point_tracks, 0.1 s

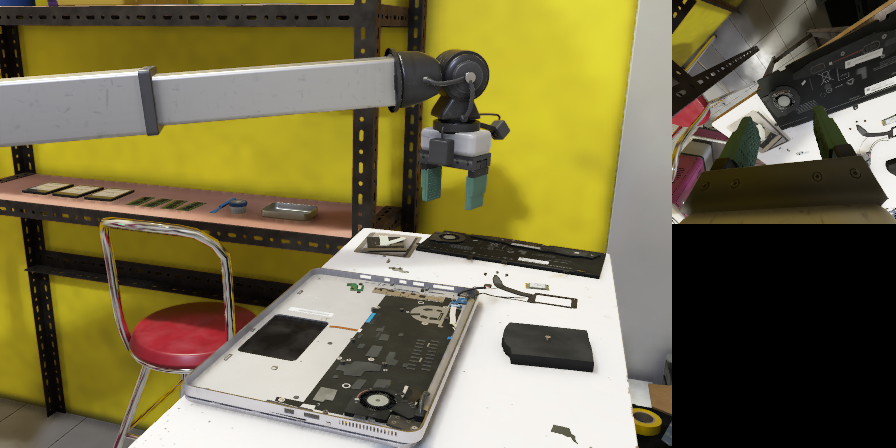R 180 -43 1026, 0 96 29, 74 19 -64, 66. Camera 324, 1 -96 -28
0: (455.7, 117.3, 0.991)
1: (428.4, 190.5, 1.054)
2: (475.8, 199.8, 0.998)

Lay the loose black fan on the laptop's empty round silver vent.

0: (454.4, 129.6, 0.995)
1: (423.4, 203.6, 1.047)
2: (477.5, 209.9, 1.013)
